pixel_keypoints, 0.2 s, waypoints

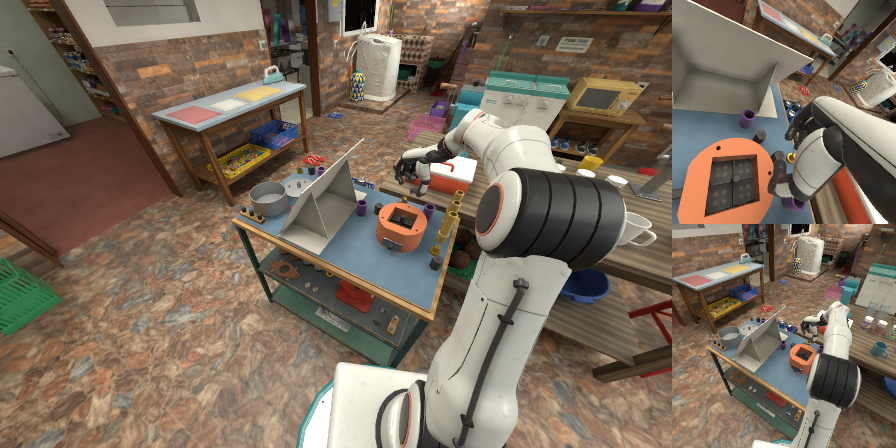R 257 -127 819, -6 73 68, -45 -63 63, 26, tips 24 34 155, 24 99 157, 9 62 105, -14 57 94, -30 55 84. Base. Camera 666, 0 -71 -71

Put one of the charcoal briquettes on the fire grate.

R579400522572449523565441513t499501500i500500500m500500500r500500500l500501499
